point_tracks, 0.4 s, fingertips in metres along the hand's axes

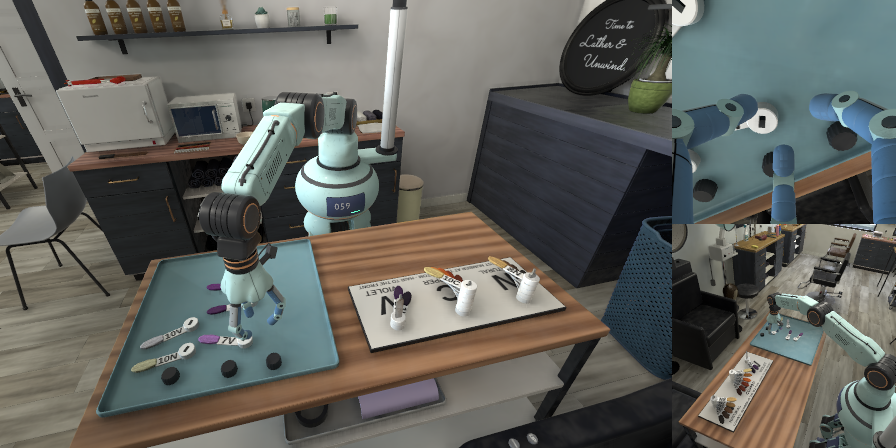R -164 199 652, 3 85 53, 62 40 -68, 44, tips 0 -31 146, 26 15 146, -26 15 146. Base. Camera 567, -3 -85 -53
0: (244.6, 275.7, 0.589)
1: (248.2, 310.8, 0.674)
2: (262.3, 329.9, 0.630)
3 thumb: (0.000, -0.031, 0.146)
4 index: (0.026, 0.015, 0.146)
5 middle: (-0.026, 0.015, 0.146)
base: (0.000, 0.000, 0.000)

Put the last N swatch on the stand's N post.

0: (244.7, 275.6, 0.589)
1: (248.2, 310.7, 0.674)
2: (262.3, 330.1, 0.630)
4 index: (0.026, 0.016, 0.146)
base: (0.001, -0.065, 0.001)
